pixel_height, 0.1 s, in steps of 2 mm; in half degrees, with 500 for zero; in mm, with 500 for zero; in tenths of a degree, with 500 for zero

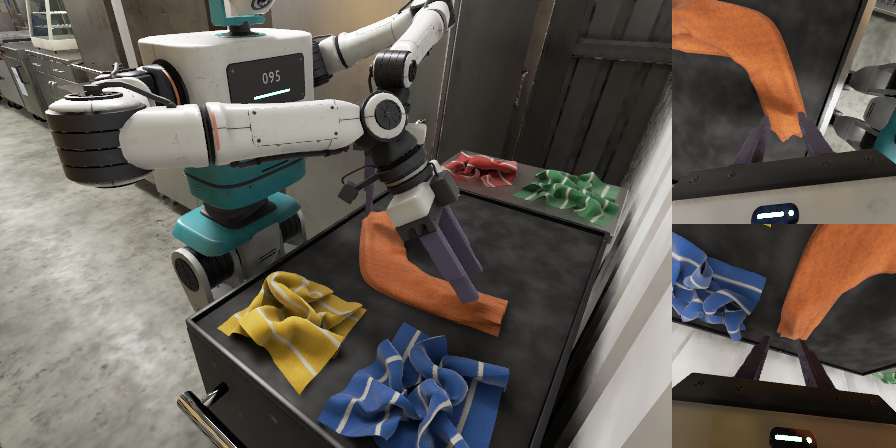R 190 345 407, 54 81 -23, 38 0 92, 52. L 100 369 665, 0 100 -7, -96 2 27, 52. Base. Camera 1382, 0 53 85, 100 0 0

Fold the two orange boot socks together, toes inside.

R466274525501502503500 L384201508501515498503 B500500500
